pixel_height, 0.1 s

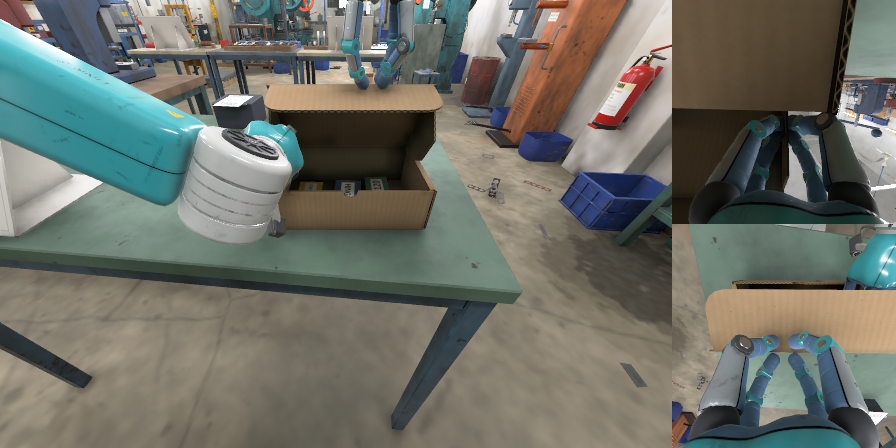R 46 59 365, 1 100 0, -71 1 70, 19, tips 0 -16 123, 16 0 123, 0 16 123, -16 0 123. L -88 157 372, -5 26 96, -66 71 -23, 4, tips 0 11 120, 5 0 124, 0 -6 123, -10 0 121. Base. Head 0 40. Camera 269, 0 64 77, 100 0 0

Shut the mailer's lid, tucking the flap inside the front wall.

R371077208500500500499t500500500i500500500m500500500r500500500 L278146113500500500502t500502500i502500500m500498500r498500500 B500500500
